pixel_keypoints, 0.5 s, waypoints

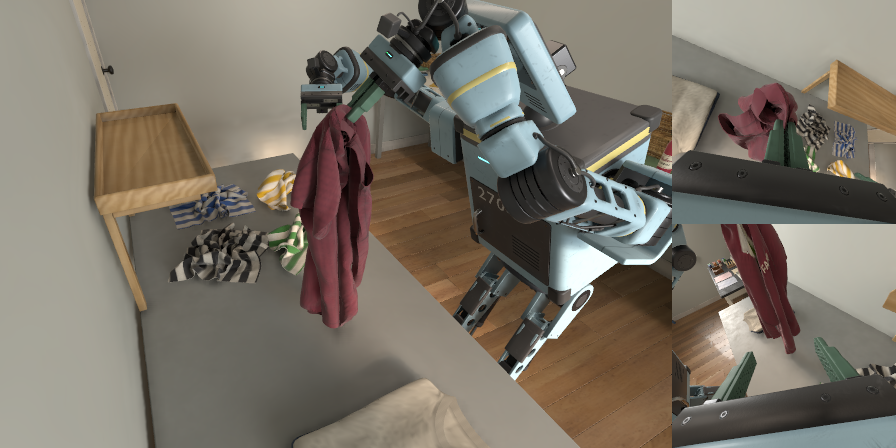R -37 -262 1046, 2 89 -46, -100 2 0, 79. L 28 -193 690, -67 66 33, -43 -71 55, 3. Base. Camera 1611, 0 -83 -56

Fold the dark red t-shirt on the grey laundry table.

R485299499504348499466349499 L570240498519323488526333498 B500500500
